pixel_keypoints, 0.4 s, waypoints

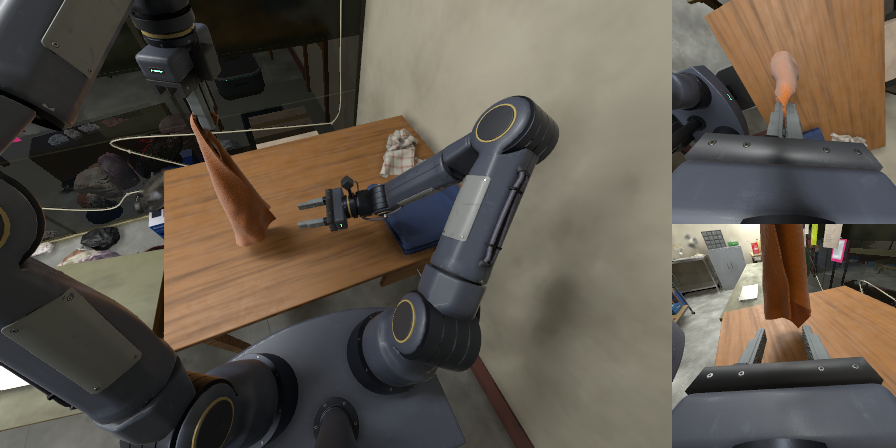R -93 -24 686, -97 18 16, -7 -84 54, 52. L -221 -181 426, -5 53 85, 13 -84 53, 3. Base. Head -17 57. Camera 1504, 0 -54 -84

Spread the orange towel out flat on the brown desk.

R493476516452504510452472509 L337222500374338496371348503 B500500500
